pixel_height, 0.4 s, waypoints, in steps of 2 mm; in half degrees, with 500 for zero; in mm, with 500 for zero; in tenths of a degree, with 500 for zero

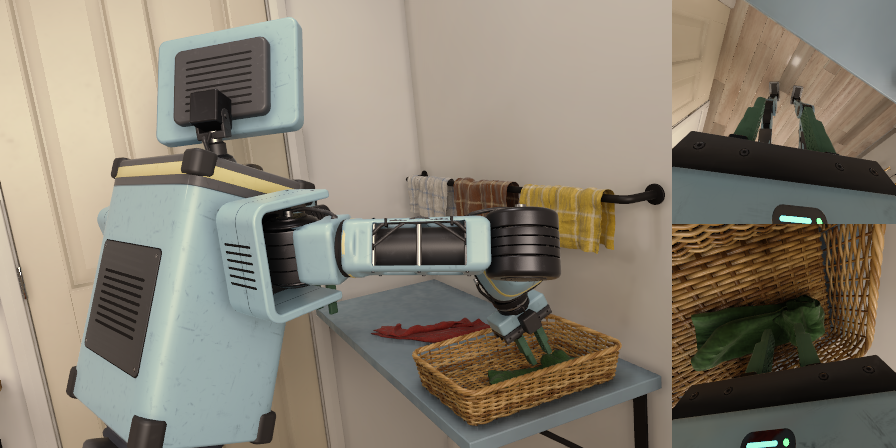R 348 491 1025, 38 92 13, 88 -40 24, 28. L -76 410 1235, 1 100 0, 58 0 -81, 49. Base. Camera 1352, -2 17 98, 99 13 0

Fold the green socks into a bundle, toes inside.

R526347437497512520500 L325305471 B500500500
